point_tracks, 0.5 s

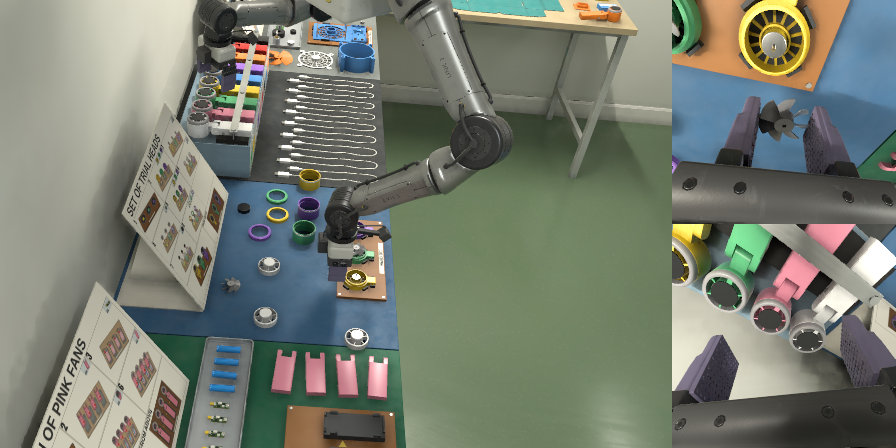R -313 -385 1881, -14 72 68, 66 57 -48, 94. L 1 100 1629, -9 76 64, 3 64 -77, 42. Base. Camera 1182, 9 -76 -64
0: (216.3, 34.0, 1.800)
1: (202.6, 65.2, 1.908)
2: (228.0, 86.0, 1.854)
10: (340.8, 227.0, 1.552)
11: (336.0, 276.9, 1.605)
12: (335.2, 258.1, 1.653)
base: (0.000, 0.000, 0.000)

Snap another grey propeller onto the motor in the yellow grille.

10: (362.4, 226.1, 1.575)
11: (357.1, 273.9, 1.632)
12: (355.8, 258.3, 1.672)
